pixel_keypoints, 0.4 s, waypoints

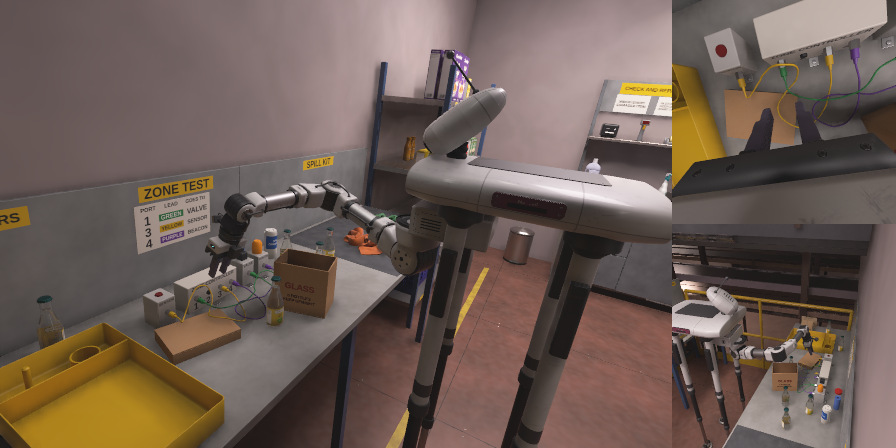R -355 141 1125, -40 83 39, 50 -16 85, 32. Base. Camera 1562, 9 -94 -32

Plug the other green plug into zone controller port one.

R406497445382554439406539471 B500500500
